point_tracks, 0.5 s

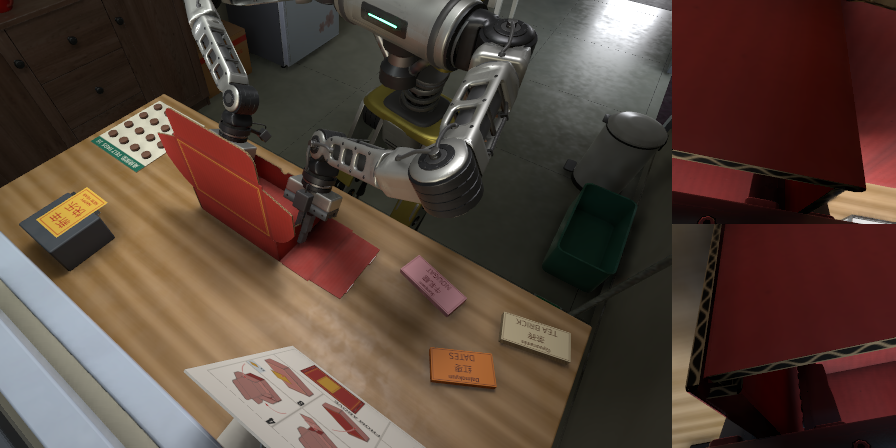R -271 -92 916, -32 85 43, 80 48 -36, 19. L -78 26 836, -31 85 44, 80 48 -35, 2. Base. Camera 699, 1 -61 -79
0: (231.9, 137.1, 0.865)
1: (216.1, 180.8, 0.923)
2: (227.4, 188.1, 0.909)
10: (315.0, 185.9, 0.784)
11: (303.2, 237.2, 0.832)
12: (295.3, 232.2, 0.840)
base: (0.000, 0.000, 0.000)

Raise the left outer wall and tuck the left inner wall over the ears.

0: (232.2, 139.7, 0.871)
1: (217.0, 183.4, 0.928)
2: (227.1, 189.9, 0.916)
10: (316.0, 190.8, 0.793)
11: (303.6, 241.5, 0.840)
12: (296.6, 237.1, 0.847)
